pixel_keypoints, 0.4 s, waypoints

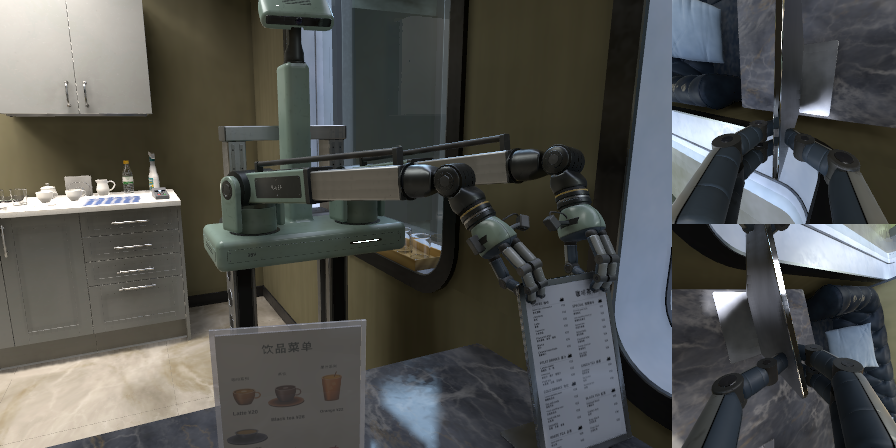R 334 122 793, 45 84 -31, 14 -41 -90, 0, tips 0 -3 143, 12 11 145, -12 12 146. L 475 110 846, 10 96 -27, -33 29 90, 0, tips 0 7 144, 12 -7 146, -12 -7 146. Camera 557, -1 -98 -20

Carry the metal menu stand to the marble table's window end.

R650516506684606509690601509t500518490i500476485m500474484 L738495505747589508756586508t500473483i500527484m500525486
